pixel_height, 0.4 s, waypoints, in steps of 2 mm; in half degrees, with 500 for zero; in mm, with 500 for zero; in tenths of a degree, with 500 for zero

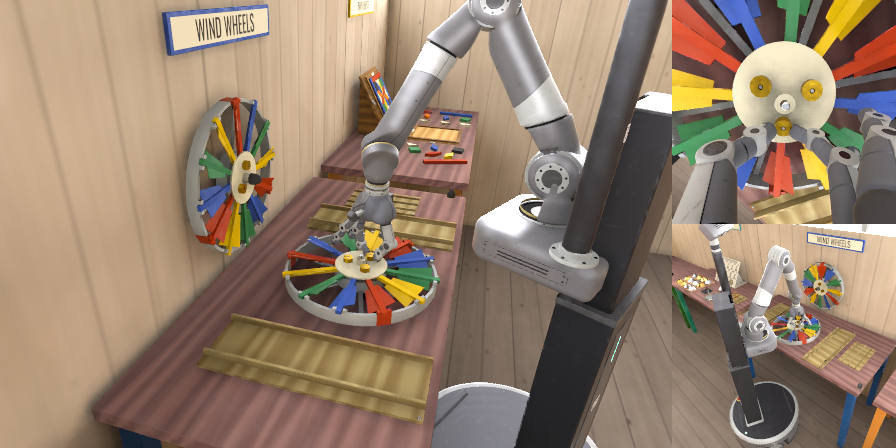R 110 638 1092, -1 100 2, -70 -2 71, 17, tips 0 -22 174, 30 104 172, 0 18 177, -30 100 174. Base. Camera 1520, 1 46 89, 100 -2 0

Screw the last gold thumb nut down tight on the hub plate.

R369250441500501501485t500527488i500493504m500460478r500495502 B500500500
